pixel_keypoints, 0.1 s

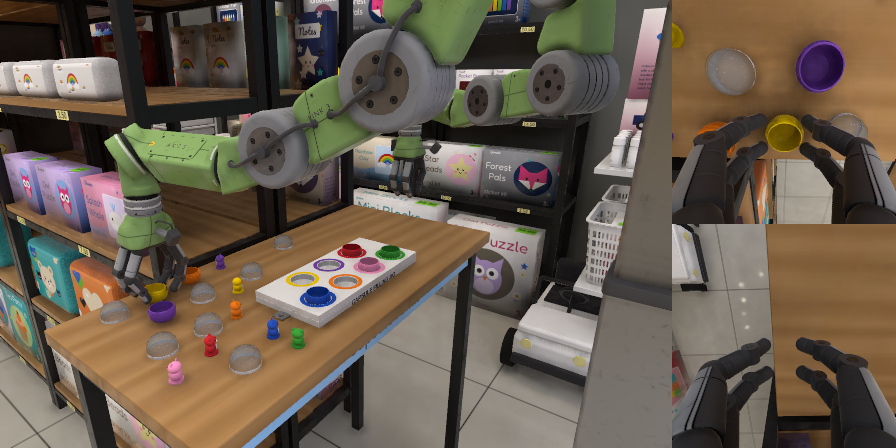R 198 -94 1238, 2 94 33, -61 27 -74, 27, tips 18 -22 147, 18 21 147, -18 22 147, -18 -22 147. L -335 117 828, -3 93 36, -61 27 -74, 37, tips 18 26 147, 18 -27 146, -18 -27 147, -18 27 147. Base. Camera 403, -2 -94 -33

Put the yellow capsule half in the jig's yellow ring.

R572383500575445502565452497t500500500i500500500m500499500r500500500 L312505501308603505332588498t500495500i500505500m500505500r500495500 B500500500
